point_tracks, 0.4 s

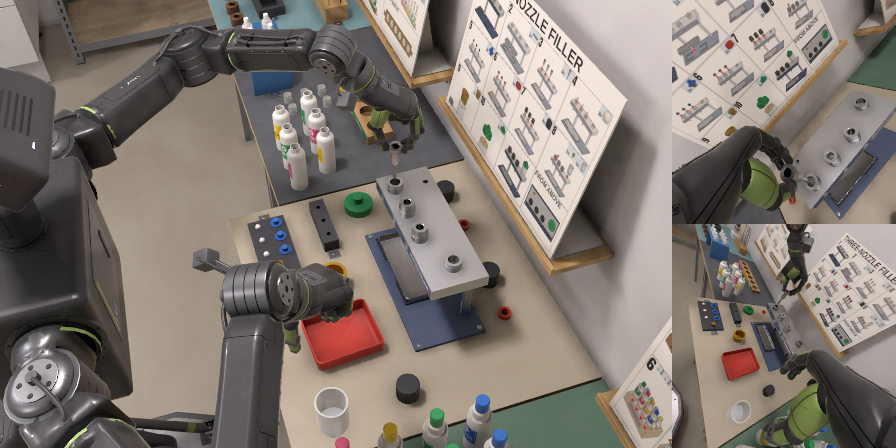R -31 137 1007, 5 68 73, 56 -63 54, 72, tips 15 3 125, 24 90 126, 6 90 126, -10 40 66, -22 39 59. L 108 -143 1295, 4 67 74, -100 4 2, 19, tips 15 -28 124, 24 -62 125, 6 -62 125, -10 -42 56, -22 -42 51. Base. Camera 1151, -5 -67 -74
0: (306.0, 266.3, 0.919)
1: (293.1, 344.5, 0.982)
2: (331.1, 298.3, 1.032)
3: (0.015, 0.003, 0.125)
4: (0.024, 0.090, 0.126)
5: (0.006, 0.090, 0.126)
6: (-0.010, 0.040, 0.066)
7: (-0.022, 0.039, 0.059)
10: (396.3, 89.5, 1.207)
11: (384.2, 144.0, 1.296)
12: (405.8, 142.9, 1.295)
13: (0.015, -0.028, 0.124)
14: (0.024, -0.062, 0.125)
15: (0.006, -0.062, 0.125)
16: (-0.010, -0.042, 0.056)
17: (-0.022, -0.042, 0.051)
base: (0.000, 0.000, 0.000)

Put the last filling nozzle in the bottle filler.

0: (306.1, 266.3, 0.919)
1: (293.1, 344.6, 0.982)
2: (331.2, 298.2, 1.033)
5: (0.006, 0.091, 0.126)
7: (-0.021, 0.039, 0.059)
10: (395.0, 92.4, 1.211)
11: (388.3, 146.4, 1.300)
12: (401.5, 145.7, 1.299)
13: (0.017, -0.046, 0.119)
14: (0.022, -0.054, 0.123)
15: (0.006, -0.055, 0.122)
16: (-0.011, -0.042, 0.057)
